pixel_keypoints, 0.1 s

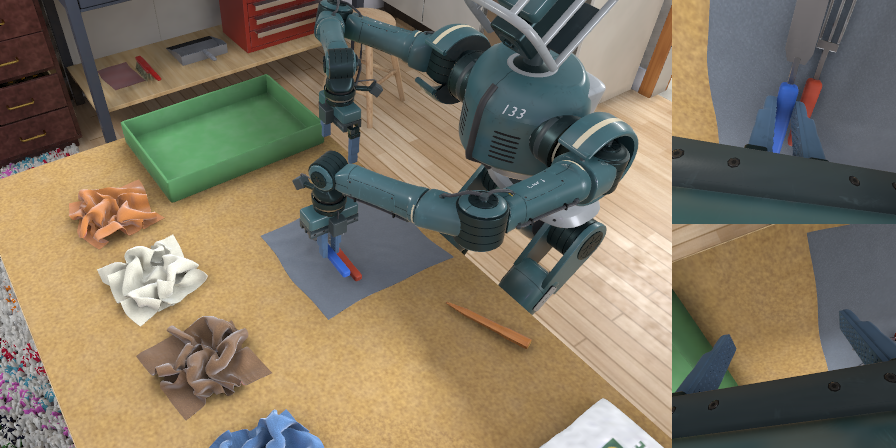R 7 -186 1462, -1 73 69, 51 60 -62, 110. L -14 52 1325, -1 73 68, 86 -34 37, 17. Base. Camera 999, 1 -73 -69

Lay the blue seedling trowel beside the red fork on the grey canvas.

R503314500 L492480509498539508486546510 B500500500
